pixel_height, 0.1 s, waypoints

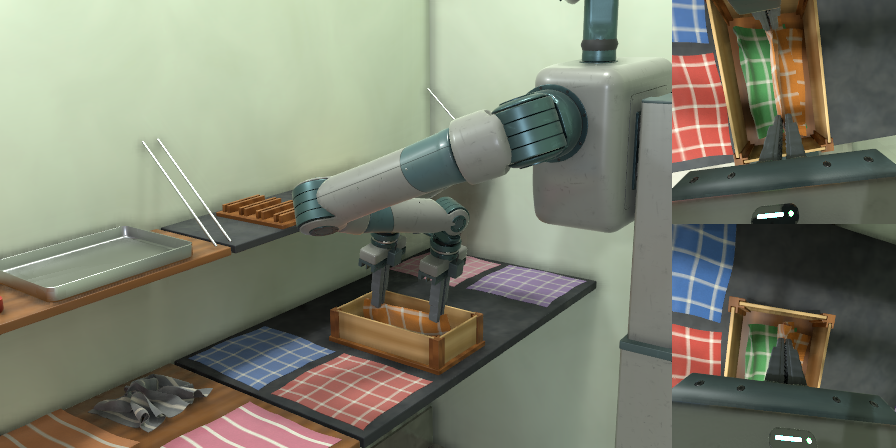R 77 724 1865, -10 97 22, 64 -11 76, 2. L 209 721 1753, -8 98 21, 64 -11 76, 7. Base. Camera 816, -1 27 96, 100 4 0

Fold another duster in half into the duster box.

R380294103500500500502 L438307107497500501498 B500500500
